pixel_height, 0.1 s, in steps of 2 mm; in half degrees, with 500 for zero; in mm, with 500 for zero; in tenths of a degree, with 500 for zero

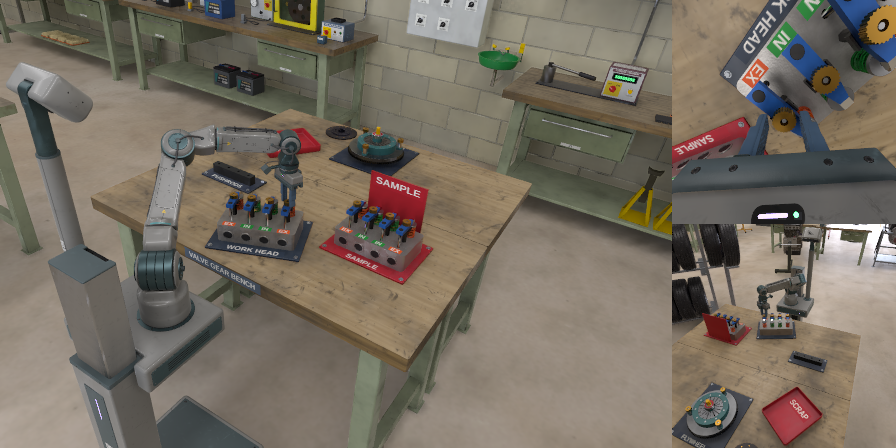R -112 918 1529, 0 100 0, -62 0 79, 39. Base. Camera 2050, 3 55 83, 100 -6 0

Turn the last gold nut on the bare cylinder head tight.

R287199567499460500500 B500500500
